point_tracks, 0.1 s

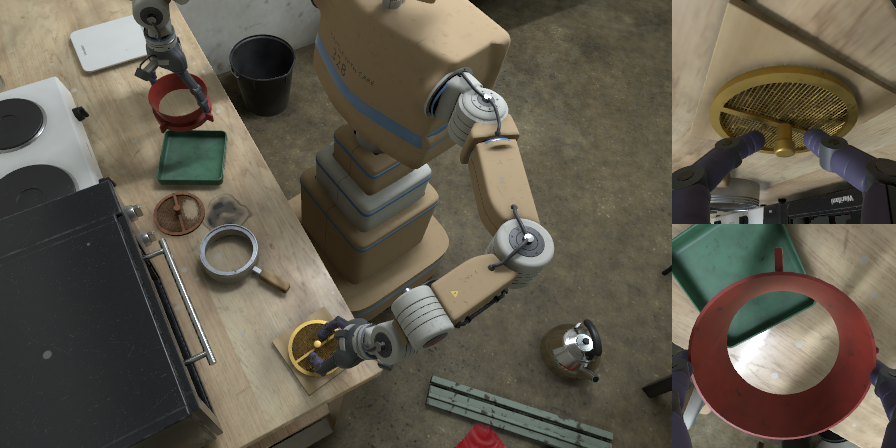R -356 -292 1165, -5 50 87, -87 -45 21, 124, tips 0 -74 146, 0 67 146. L -33 237 1007, -56 22 80, -36 80 -48, 29, tips 0 23 146, 0 -22 146. Base. Camera 1823, 5 -50 -87
0: (164.6, 52.0, 1.061)
1: (203.4, 106.3, 1.150)
2: (151.8, 81.1, 1.180)
3: (0.000, -0.074, 0.146)
4: (0.000, 0.067, 0.146)
10: (354.5, 341.9, 0.912)
11: (313.2, 356.0, 0.995)
12: (322.7, 333.1, 1.019)
13: (0.000, 0.023, 0.146)
14: (0.000, -0.022, 0.146)
base: (0.000, 0.000, 0.000)

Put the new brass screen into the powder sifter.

0: (164.5, 51.8, 1.060)
1: (200.6, 104.9, 1.151)
2: (154.3, 82.3, 1.178)
3: (0.000, -0.038, 0.152)
4: (0.000, 0.016, 0.145)
10: (354.1, 342.3, 0.913)
11: (313.8, 354.5, 0.999)
12: (321.3, 335.7, 1.018)
13: (0.000, 0.019, 0.146)
14: (0.000, -0.017, 0.146)
